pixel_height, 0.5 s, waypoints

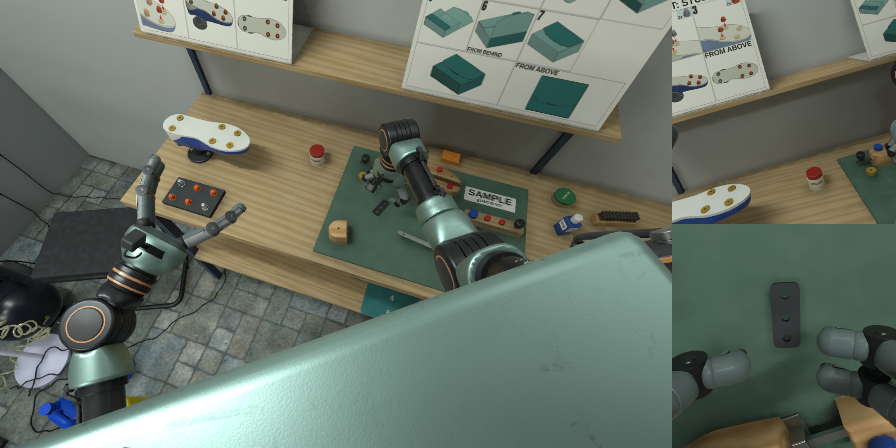R 134 748 483, 0 100 0, -75 0 66, 35, tips 0 -27 129, 12 25 131, -12 25 131. L -229 435 295, 43 -11 90, 87 31 -38, 126, tips 0 75 145, 12 -74 147, -12 -74 147. Base. Camera 821, 0 88 47, 100 0 0

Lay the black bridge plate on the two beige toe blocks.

R379206009500501500501t500500500i500500500m500500500 L196188386500500500500 B500500500
